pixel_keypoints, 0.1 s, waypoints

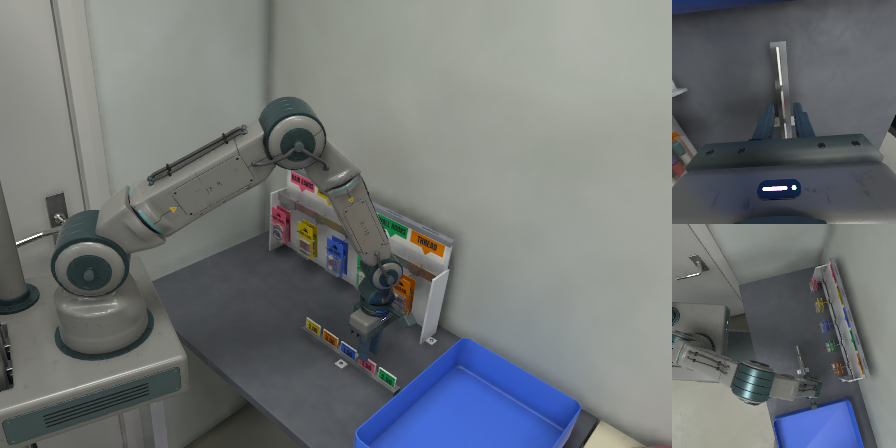R 72 280 1218, -8 86 49, -67 32 -67, 26. Base. Camera 906, 8 -86 -50

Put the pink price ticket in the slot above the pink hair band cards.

R537633507537689506524704507 B500500500
